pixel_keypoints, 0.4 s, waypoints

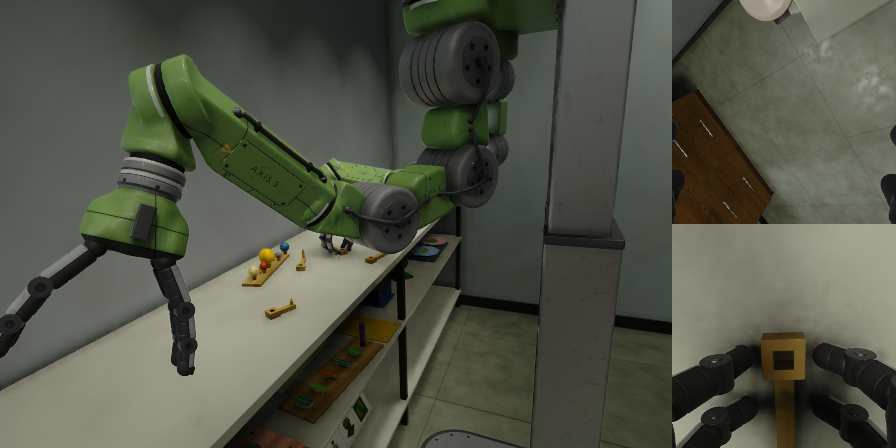R 11 80 1347, 7 97 25, -83 20 -52, 35, tips 19 -25 147, 18 26 147, -18 26 147, -18 -25 147. L -216 115 373, -20 96 -18, 84 27 48, 126, tips 18 74 147, 18 -74 147, -18 -74 147, -18 74 147. Base. Camera 437, -7 -96 -25

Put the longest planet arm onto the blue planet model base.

R500483501505534495499536506t500526490i500464486m500464486r500535486 L304498500 B500500500
